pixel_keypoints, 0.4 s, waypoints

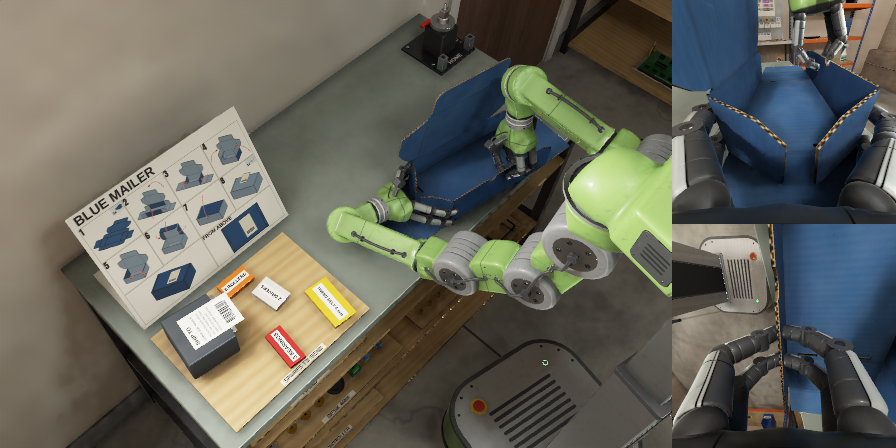R 418 -128 1619, 9 66 75, -55 -59 59, 0, tips 18 -9 142, 18 5 141, -18 5 140, -18 -8 143. L 227 -88 1617, 82 -35 45, 54 73 -42, 126, tips 19 91 134, 18 -74 145, -18 -73 145, -18 95 134. Base. Camera 1338, 0 -55 -83

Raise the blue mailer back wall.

R678362499675421499669414499t501513493i500491496m500481489r500518490 L555470502612475502578414501t500501499i500498500m500498500r500502499 B500500500
